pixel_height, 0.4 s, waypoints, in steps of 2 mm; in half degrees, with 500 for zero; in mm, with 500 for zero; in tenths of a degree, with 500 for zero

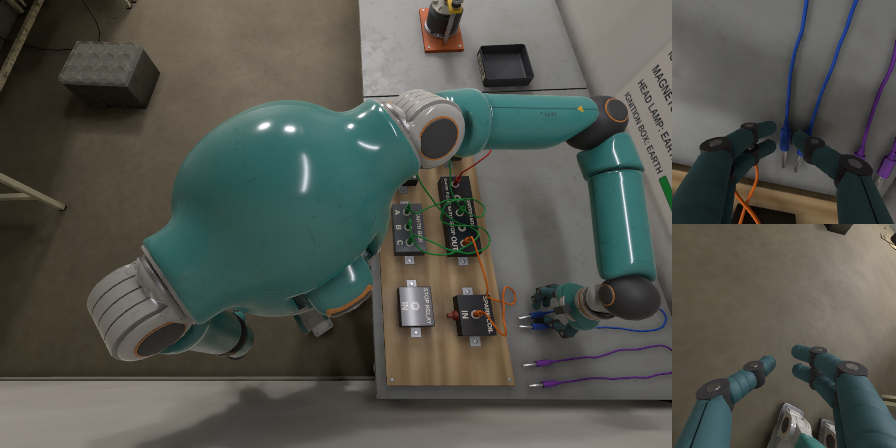R -436 1220 142, -33 74 58, 44 -43 79, 17, tips 0 -18 145, 12 16 146, -12 16 146. L 435 769 79, 1 100 1, 20 0 -98, 17, tips 0 18 145, 12 -16 146, -12 -16 147. Base. Camera 1580, -5 93 36, 100 5 0

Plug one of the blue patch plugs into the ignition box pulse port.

R235308180500500500501t500500500i500500501m500500501 L540312395500501500490t500496500i500505500m500505500 B500500500
